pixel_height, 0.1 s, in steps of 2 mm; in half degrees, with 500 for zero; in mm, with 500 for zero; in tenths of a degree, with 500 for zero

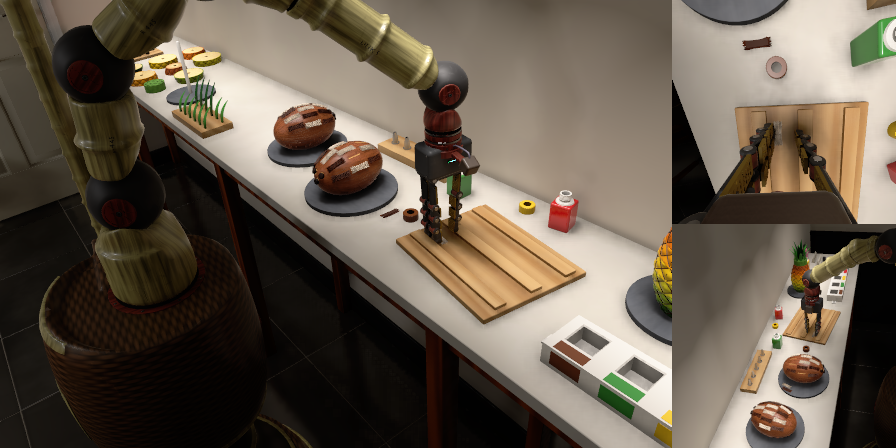R 142 620 892, 0 100 0, 90 0 44, 34. Base. Camera 1510, -6 55 83, 99 11 0

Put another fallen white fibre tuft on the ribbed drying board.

R441222448500500500500 B500500500
